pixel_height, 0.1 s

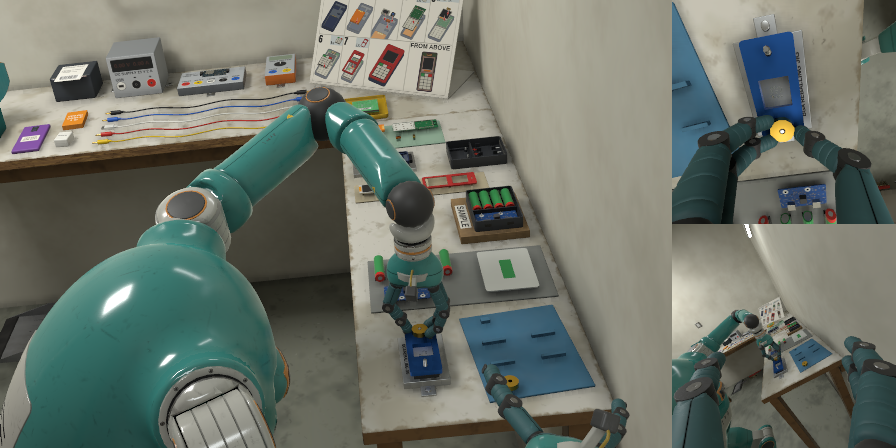R 168 713 759, 7 7 99, 90 42 -10, 126, tips 0 -75 146, 12 74 147, -12 74 147. L 38 947 1205, 0 100 -1, -98 0 19, 18, tips 0 19 146, 12 -19 146, -12 -14 146. Base. Camera 995, -6 52 85, 99 11 0

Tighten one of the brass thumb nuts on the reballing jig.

R553396282 L417322054500501500506t500504499i500496500m500494500 B500500500
